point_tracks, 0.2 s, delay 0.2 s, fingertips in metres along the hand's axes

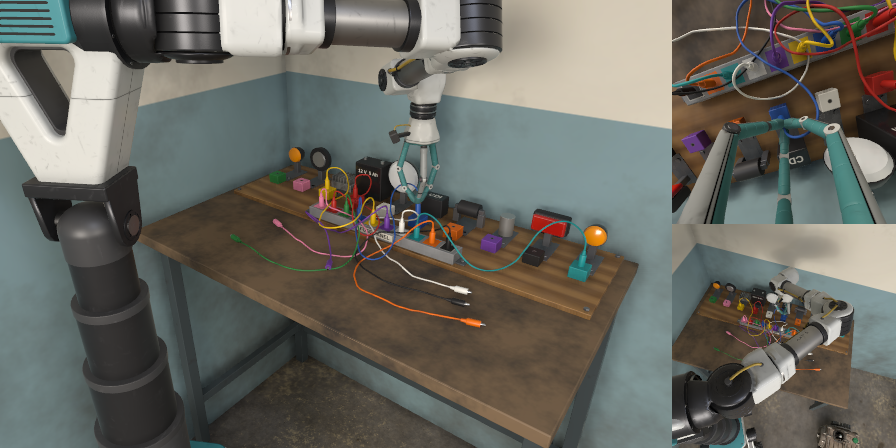R 198 -63 1267, 1 89 46, -6 -45 89, 0, tips 0 -5 200, 4 2 200, -9 6 200. Base. Camera 608, -1 -89 -46
0: (419.3, 150.2, 1.213)
1: (417.0, 198.9, 1.258)
2: (415.3, 195.5, 1.276)
3 thumb: (0.000, -0.005, 0.200)
4 index: (0.004, 0.002, 0.200)
5 middle: (-0.009, 0.006, 0.200)
base: (0.000, 0.000, 0.000)

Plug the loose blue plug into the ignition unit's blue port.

0: (420.6, 152.5, 1.207)
1: (418.2, 201.3, 1.253)
2: (416.5, 197.9, 1.271)
3 thumb: (0.000, 0.003, 0.197)
4 index: (-0.004, -0.003, 0.196)
5 middle: (0.001, 0.000, 0.196)
